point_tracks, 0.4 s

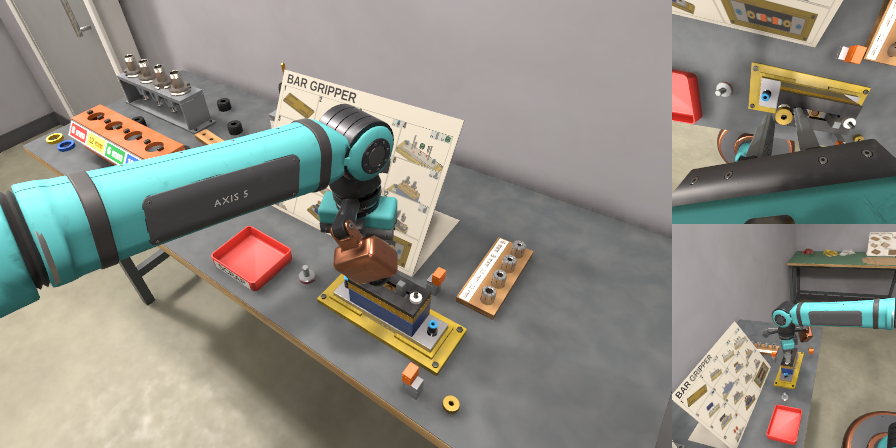R 42 57 733, 9 73 68, 97 11 -24, 28. Camera 666, -9 -73 -68
0: (356.5, 202.2, 0.651)
1: (346.3, 255.6, 0.739)
2: (375.0, 259.3, 0.727)

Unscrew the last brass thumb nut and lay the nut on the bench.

0: (356.5, 202.1, 0.652)
1: (354.4, 256.6, 0.736)
2: (366.5, 258.1, 0.731)
